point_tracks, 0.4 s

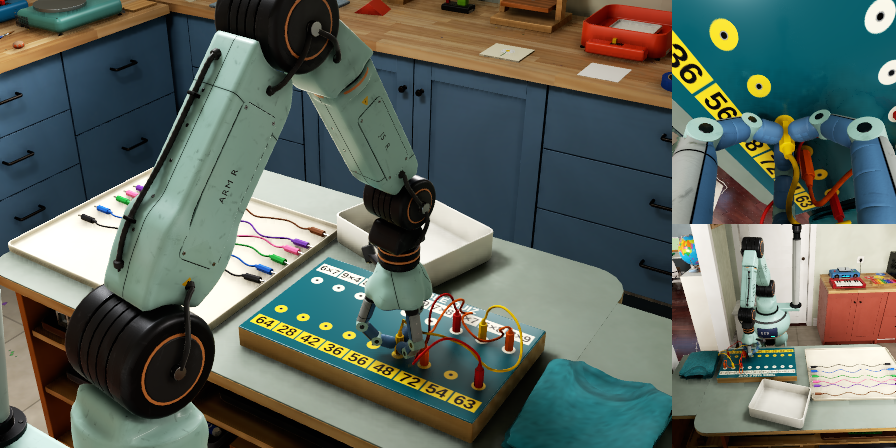R 92 182 1336, 3 87 49, 100 1 -8, 7, tips 0 -10 132, 11 6 132, -11 6 133. Base. Camera 1669, -2 -87 -49
0: (397.6, 277.9, 1.277)
1: (387.7, 345.6, 1.337)
2: (406.2, 346.1, 1.334)
3: (0.000, -0.010, 0.132)
4: (0.011, 0.006, 0.132)
5: (-0.011, 0.006, 0.133)
base: (0.000, 0.000, 0.000)

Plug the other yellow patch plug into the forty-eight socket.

0: (397.7, 285.1, 1.283)
1: (385.9, 352.3, 1.343)
2: (407.7, 352.8, 1.340)
3: (0.000, 0.009, 0.116)
4: (-0.015, -0.008, 0.107)
5: (0.015, -0.009, 0.106)
